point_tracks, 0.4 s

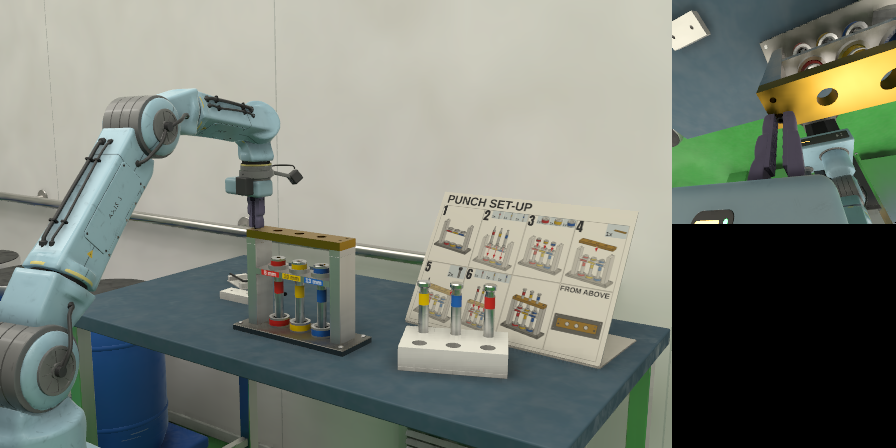R -160 -5 1513, 1 98 18, 74 12 -66, 7. Base. Camera 497, 0 -98 -18
0: (255.1, 161.8, 1.491)
1: (252.2, 219.8, 1.522)
2: (261.2, 221.3, 1.504)
base: (0.000, 0.000, 0.000)

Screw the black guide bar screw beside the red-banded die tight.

0: (255.1, 161.8, 1.491)
1: (250.5, 219.5, 1.525)
2: (263.0, 221.6, 1.500)
